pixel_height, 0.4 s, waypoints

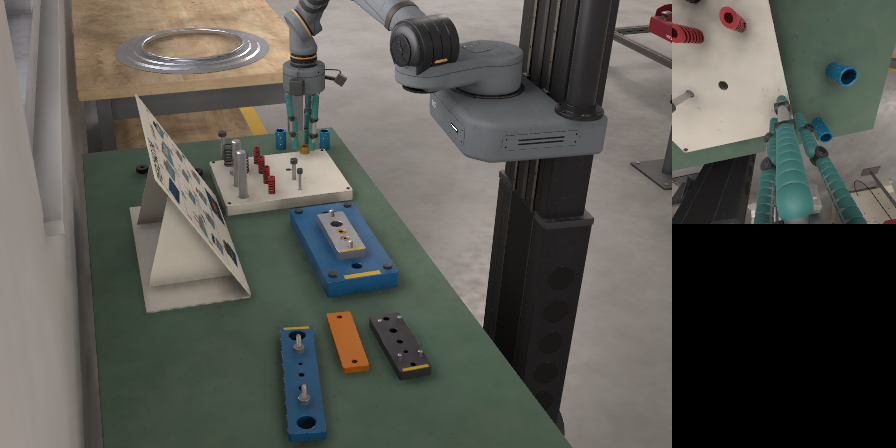R -72 826 1908, 0 100 -1, -73 1 69, 32. Base. Camera 879, 0 48 88, 100 -1 0

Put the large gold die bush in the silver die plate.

R304143049500499501485 B500500500
